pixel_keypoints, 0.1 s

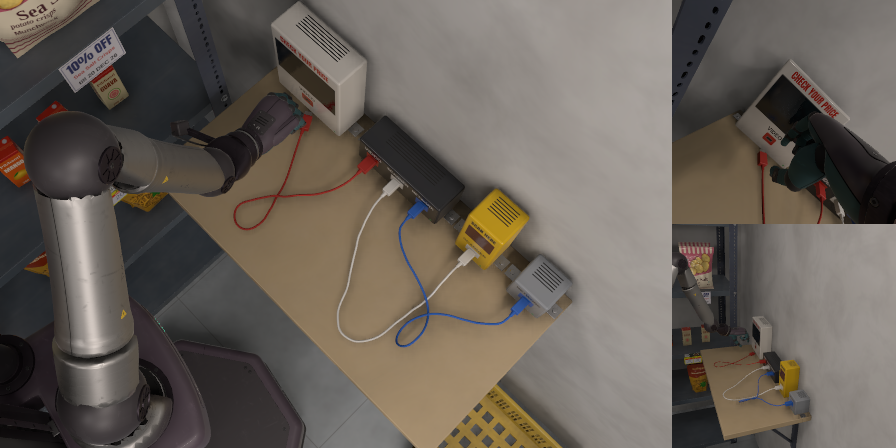R -94 -186 1317, 28 -1 96, 50 -85 -15, 21, tips 15 21 124, 15 72 126, 6 43 74, -10 40 66, -21 39 60. Camera 1275, 0 -32 -95

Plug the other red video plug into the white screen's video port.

R422337501447364499451330501t500500500i500500500m500500500r500500500l501500500
